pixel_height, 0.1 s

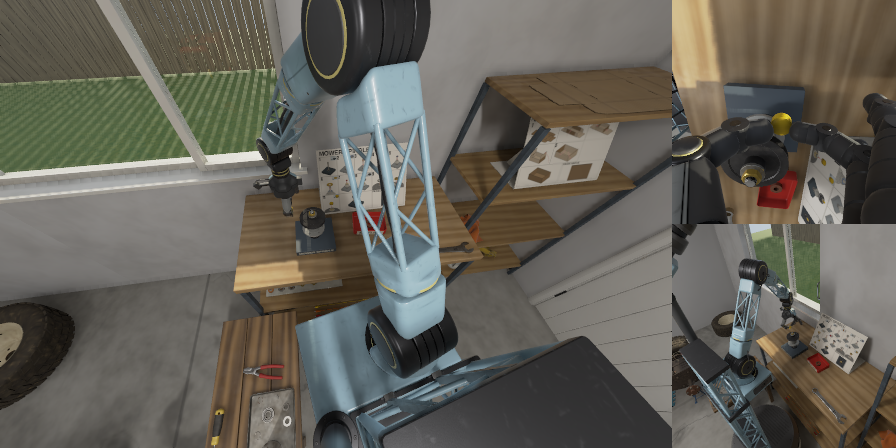R -185 677 592, 0 100 0, -15 -1 99, 16, tips 0 -23 158, 30 94 177, 0 16 160, -30 96 176. Camera 854, 0 80 60, 100 0 0

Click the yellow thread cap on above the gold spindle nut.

R299205204499500500485t500508496i500500500m500488494r500500500
